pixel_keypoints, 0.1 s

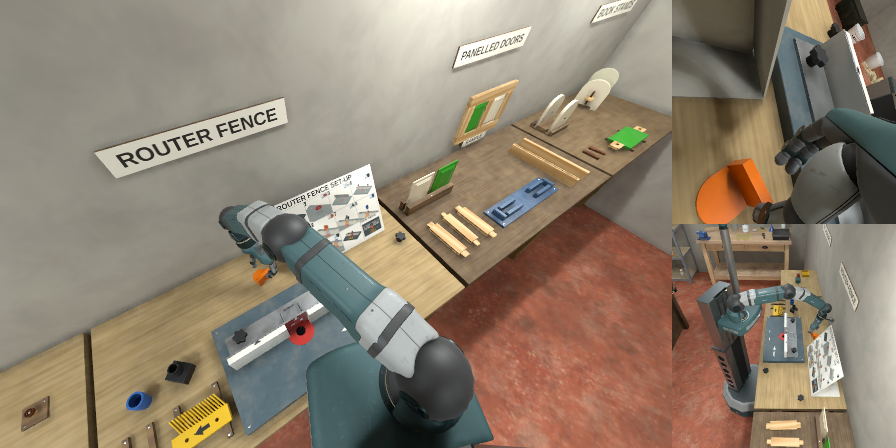R -268 162 948, -28 67 68, 90 43 -5, 44, tips 15 17 124, 21 76 125, 4 76 125. Base. Camera 926, 0 -63 -78

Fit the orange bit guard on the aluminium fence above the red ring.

R430540520421564518433574518t500501500i500500500m500500500 B500500500
